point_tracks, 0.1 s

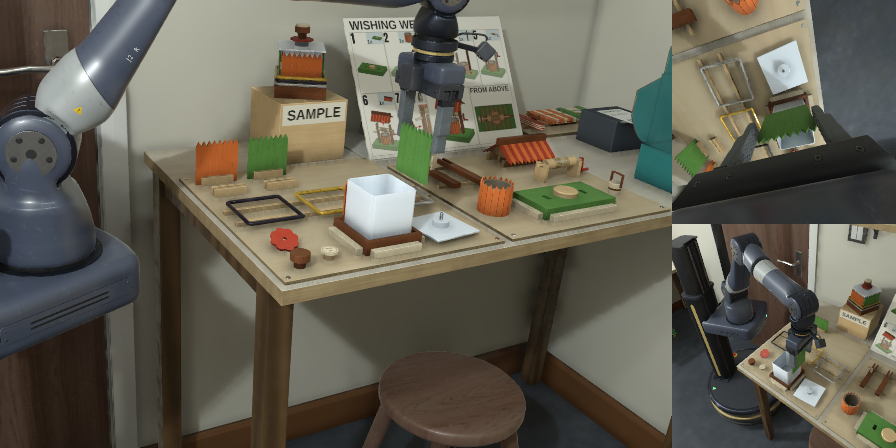R 132 -135 1224, -10 92 38, 51 38 -77, 78. Base. Camera 507, 7 -92 -39
0: (431.2, 58.5, 1.178)
1: (401.7, 126.8, 1.262)
2: (439.4, 145.2, 1.186)
base: (0.000, 0.000, 0.000)

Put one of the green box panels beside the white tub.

0: (430.4, 78.5, 1.187)
1: (403.4, 146.1, 1.268)
2: (436.4, 163.5, 1.198)
